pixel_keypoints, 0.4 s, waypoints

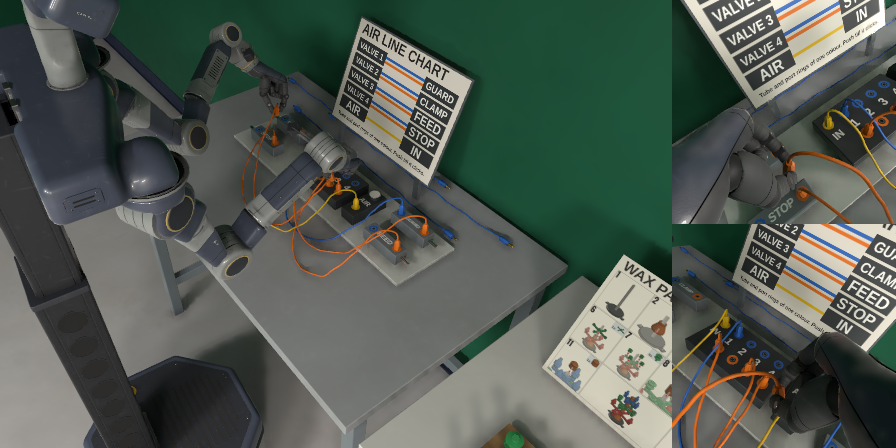R -13 -127 1510, -22 50 84, 59 -61 52, 1, tips 15 36 123, 16 60 124, 6 46 63, -10 44 55, -22 42 51. L -170 -328 1712, 6 91 42, -91 23 -36, 1, tips 14 -37 123, 16 -60 125, 7 -45 62, -10 -43 56, -22 -42 51. Base. Camera 1980, 1 -72 -70

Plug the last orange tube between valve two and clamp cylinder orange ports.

R515357548491397541494393539t505532484i507469483m500499500r499500500l500501500 L442259532448323520452321518t506476490i505525489m500500501r500500500l501501501 B500500500
